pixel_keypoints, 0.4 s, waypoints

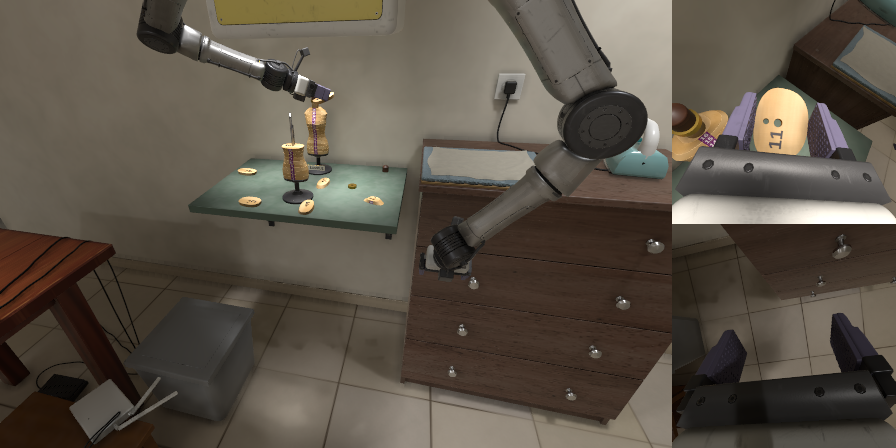R 281 119 872, 16 41 90, 97 10 -22, 94. L -45 -450 1138, 89 16 43, 31 48 -82, 57. Base. Camera 1340, -3 -86 -51

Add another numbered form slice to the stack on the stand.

R612544500583562500628570500 L426274430456313410461307409 B500500500
